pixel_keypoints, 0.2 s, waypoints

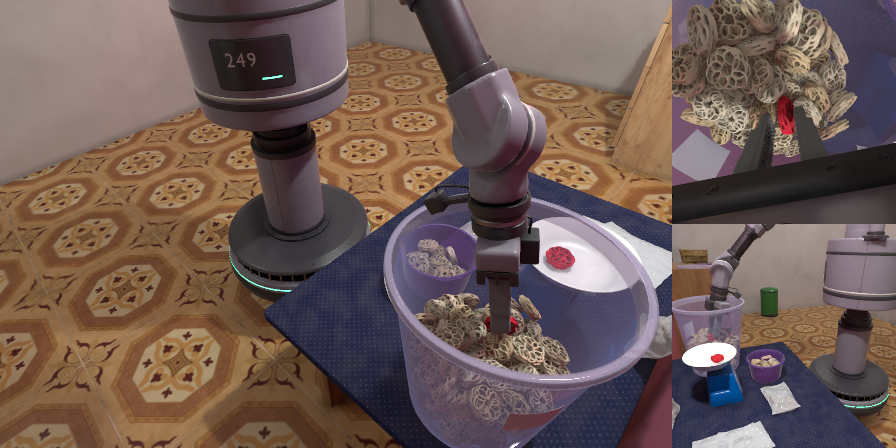R 231 128 560, 21 86 47, 37 -51 78, 24. Camera 654, -7 -76 -65

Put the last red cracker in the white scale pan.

R661528500662649504663619497
